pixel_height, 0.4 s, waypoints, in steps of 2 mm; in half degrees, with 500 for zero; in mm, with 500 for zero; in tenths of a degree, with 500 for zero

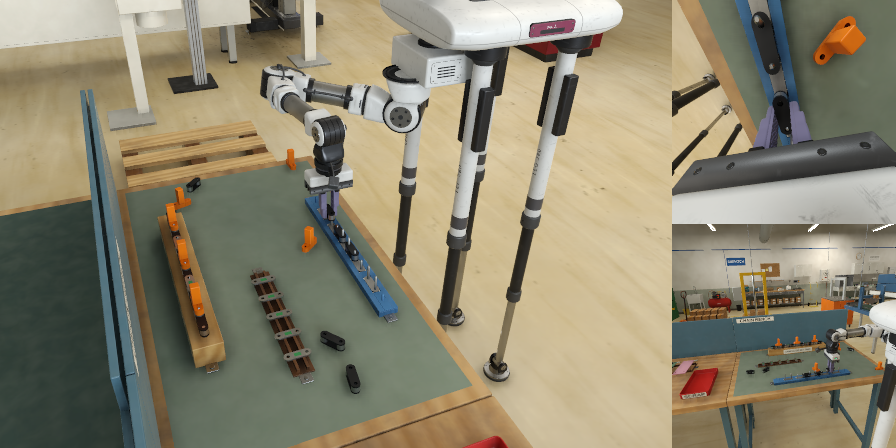R -13 832 1260, 0 100 -1, -93 0 -37, 17. Base. Camera 1738, 0 57 82, 100 -1 0

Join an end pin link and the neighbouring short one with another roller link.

R328214448500500500483 B500500500
